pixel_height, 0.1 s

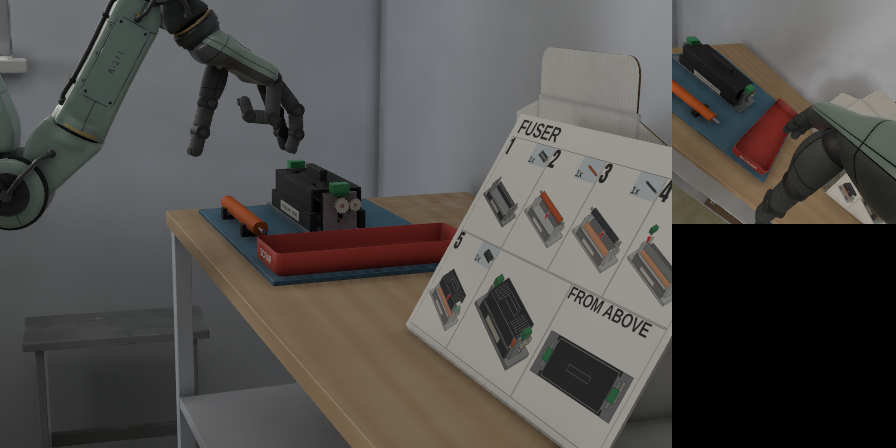R -131 209 1430, 0 100 0, 91 0 42, 115, tips 19 -13 147, 30 125 149, 8 126 150, -13 48 80. Base. Camera 411, 0 22 97, 100 -1 0

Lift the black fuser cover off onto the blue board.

R241141202500500500500t500500500i500500500m500500500r500500500 B542500499
